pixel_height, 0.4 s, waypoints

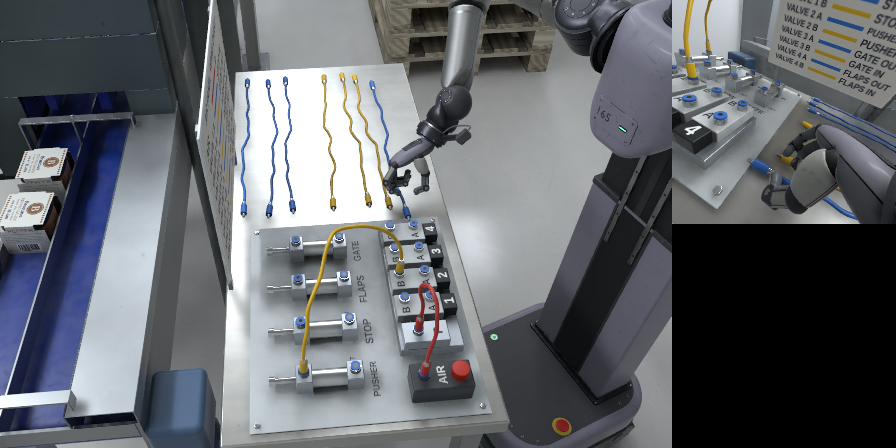R 136 861 888, 5 86 -50, -100 0 -9, 14, tips 14 21 91, 14 58 91, 5 36 62, -8 34 56. Base. Camera 893, -1 73 69, 100 1 0

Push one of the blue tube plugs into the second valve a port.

R405195032500500500501t500500499i500500500m500500500r500500500
